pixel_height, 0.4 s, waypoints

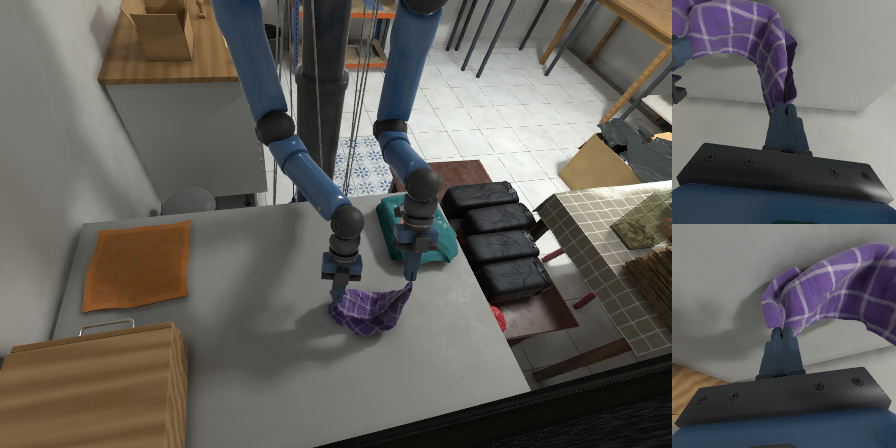R 85 801 353, -1 92 -39, 100 0 -2, 2. L 252 708 377, 3 83 -55, 100 0 6, 2. Base. Camera 900, 8 81 59, 99 -10 0

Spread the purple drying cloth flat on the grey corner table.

R331288159485496500502 L410268226492500500501 B500500500
